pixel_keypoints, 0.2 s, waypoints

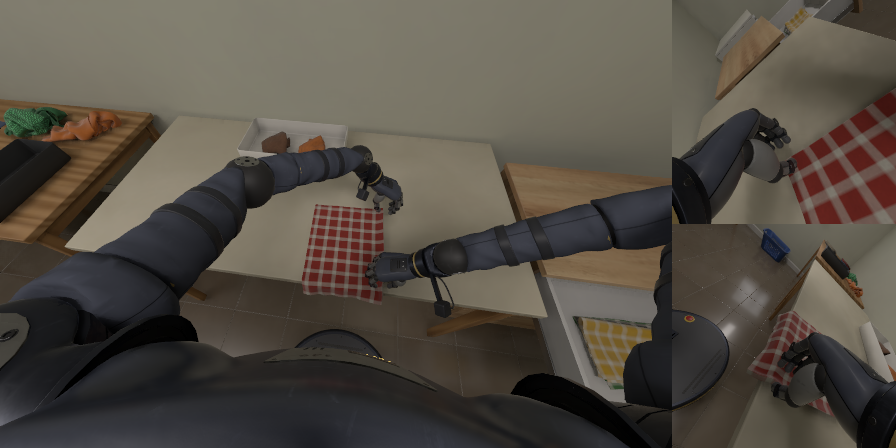R 130 167 623, -2 52 85, -99 -14 6, 24, tips 15 27 124, 21 67 125, 4 66 125, -12 67 121, -27 69 109. L 165 -48 757, 0 53 85, -99 -11 7, 24, tips 15 -27 125, 21 -67 126, 4 -66 125, -13 -67 121, -28 -69 110. Base. Head 8 58. Camera 1462, 0 -53 -85

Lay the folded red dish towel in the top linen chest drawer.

R560565484556590488537584487t500500500i500500500m500501500r500501500l499499500 L556439483540474485556475485t500500500i500500499m500500500r500500500l500500500 B500500500
